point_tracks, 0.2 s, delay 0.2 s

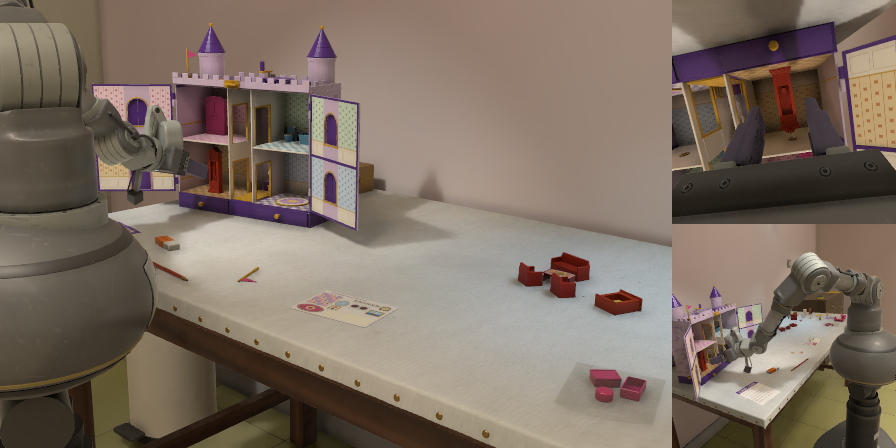R -303 -114 1700, 46 16 87, -86 -14 48, 46. Camera 1165, 1 -97 -26
0: (153.1, 155.4, 1.595)
1: (203.0, 170.5, 1.684)
2: (178.5, 167.2, 1.716)

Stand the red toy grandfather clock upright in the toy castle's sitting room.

0: (138.1, 150.2, 1.556)
1: (190.1, 166.1, 1.644)
2: (165.3, 162.7, 1.677)
